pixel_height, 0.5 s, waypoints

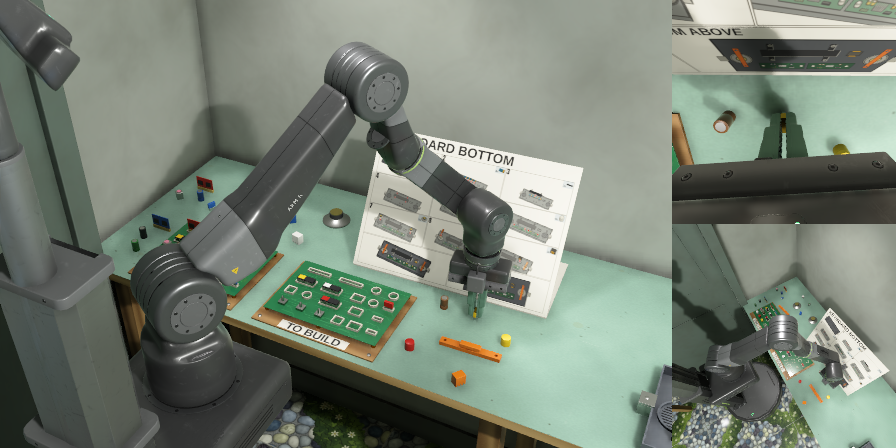R 252 1018 1163, 0 100 0, 93 0 -36, 5. Base. Camera 1039, -1 57 82, 100 2 0

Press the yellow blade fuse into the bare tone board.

R466287077499472500495 B500500500
